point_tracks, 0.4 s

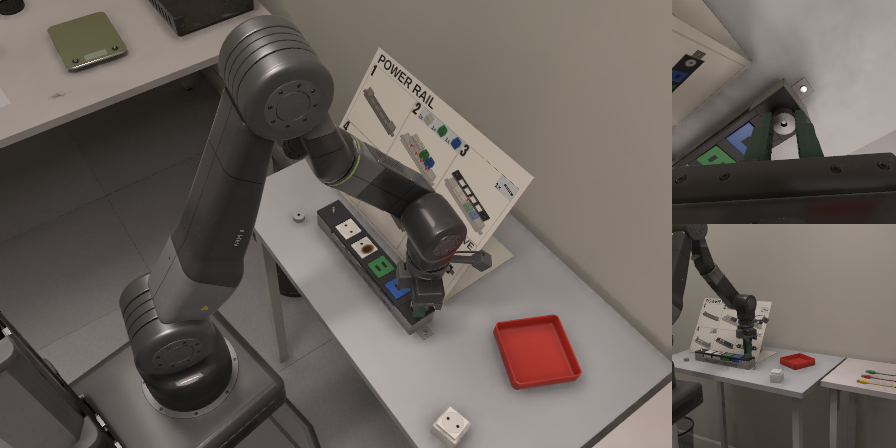R 146 142 1077, -1 61 79, 4 79 -61, 22. Camera 1005, 0 -61 -80
0: (425.3, 265.4, 0.981)
1: (415.5, 292.3, 1.090)
2: (418.3, 313.0, 1.064)

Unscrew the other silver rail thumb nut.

0: (425.2, 265.5, 0.981)
1: (411.6, 289.2, 1.093)
2: (422.2, 315.9, 1.060)
